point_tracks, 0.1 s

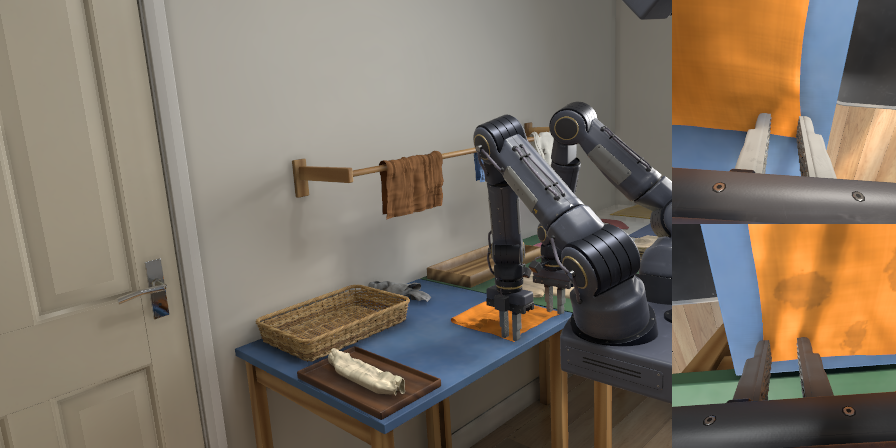R 623 240 1643, 9 98 20, -64 -10 76, 22. L 453 285 1498, 9 98 20, 64 10 -76, 22. Base. Camera 631, -9 -98 -20
0: (553.6, 266.8, 1.619)
1: (561.2, 308.9, 1.627)
2: (547.5, 305.8, 1.659)
10: (508.3, 288.9, 1.474)
11: (517.0, 335.0, 1.482)
12: (502.8, 331.0, 1.514)
base: (0.000, 0.000, 0.000)

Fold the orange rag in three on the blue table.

0: (553.6, 267.6, 1.619)
1: (560.8, 309.6, 1.628)
2: (548.1, 306.7, 1.658)
10: (508.0, 289.8, 1.475)
11: (516.3, 335.7, 1.484)
12: (503.1, 332.0, 1.514)
